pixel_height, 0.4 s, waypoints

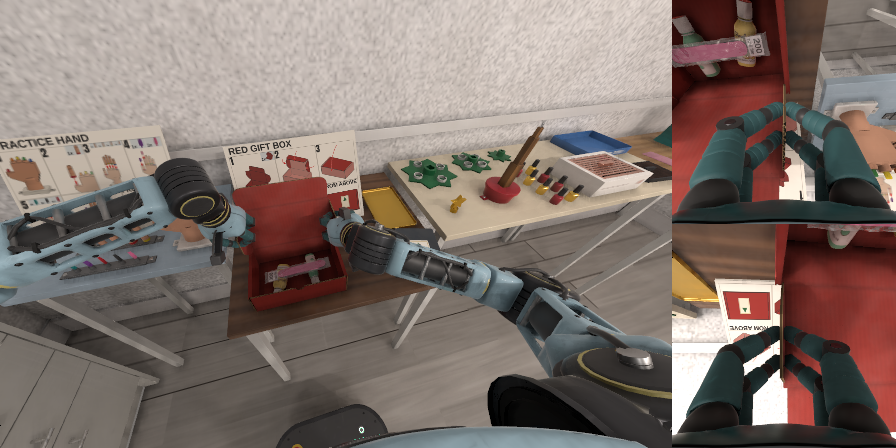R -5 414 412, -30 51 81, -94 1 -35, 0, tips 19 -8 131, 19 5 130, -19 6 131, -19 -8 131. L -229 402 349, -7 92 39, -99 -1 -15, 0, tips 19 7 130, 19 -7 130, -19 -7 130, -19 7 131. Base. Head -15 46. Camera 586, 0 72 70, 100 0 0

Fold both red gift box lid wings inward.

R332230158525522510500t500511495i500487494m500482490r500516492 L244246169526479503501t500489495i500515492m500516491r500486493 B500500500
